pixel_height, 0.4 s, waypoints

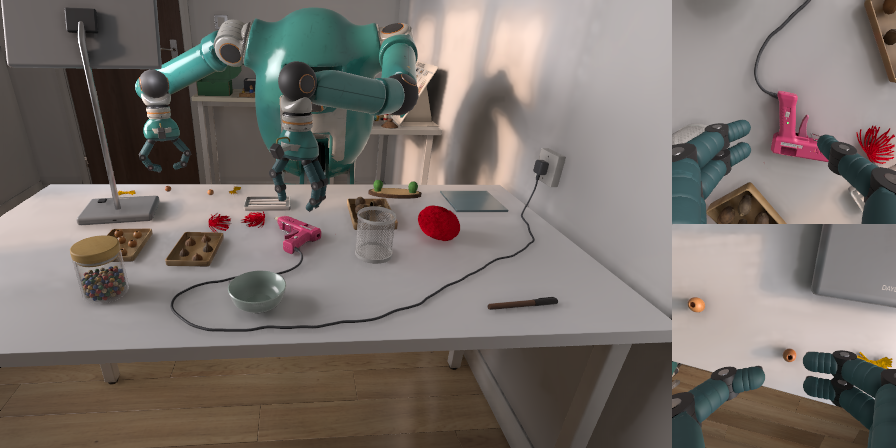R -468 385 1120, 3 100 -7, -91 0 -42, 30, tips 0 -24 130, 12 23 131, -12 23 131. L -71 330 806, -1 100 -2, -86 0 51, 61, tips 0 40 146, 12 -38 147, -12 -39 147. Base. Camera 452, 1 43 90, 100 -3 0

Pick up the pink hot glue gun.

R166170058508504503499t500500500i500500500m500500500 L298201102503497498501i500500500m500500500 B500500500
